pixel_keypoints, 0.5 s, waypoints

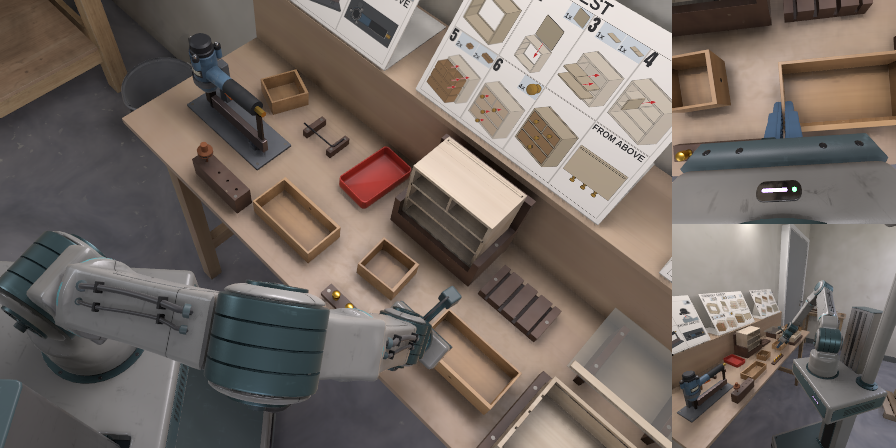R 160 193 1032, 32 15 94, 69 63 -34, 3. Base. Camera 1030, 4 -51 -86

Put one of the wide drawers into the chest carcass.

R566634488577630488584639490 B500500500
